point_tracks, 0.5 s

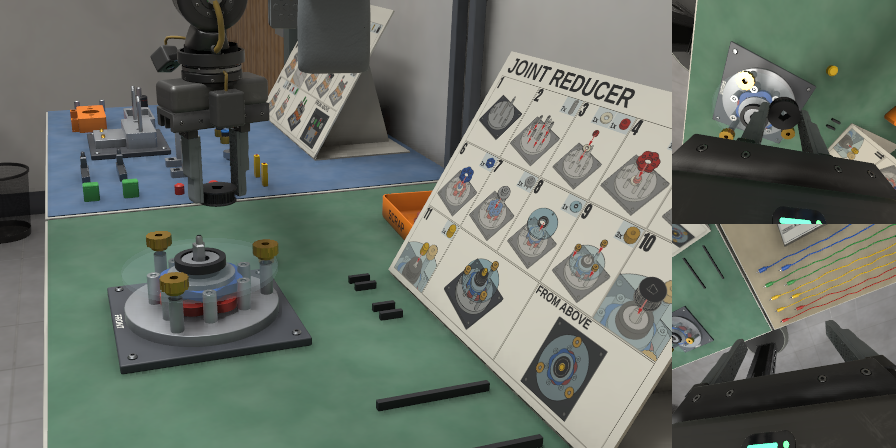R -10 -77 295, -1 94 34, 15 34 -93, 110. L -132 -41 900, -1 94 35, 85 -18 50, 41. Base. Camera 398, 1 -94 -34
0: (306.5, -382.5, 0.254)
1: (290.7, -2.7, 0.356)
2: (335.1, 32.5, 0.235)
10: (211.3, 78.3, 0.859)
11: (241.2, 182.1, 0.916)
12: (191.0, 190.7, 0.885)
base: (0.000, 0.000, 0.000)

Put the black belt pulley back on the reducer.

0: (306.5, -382.2, 0.254)
1: (290.7, -2.3, 0.355)
2: (335.0, 33.3, 0.235)
10: (191.5, 95.5, 0.802)
11: (216.9, 204.6, 0.860)
12: (178.0, 216.1, 0.825)
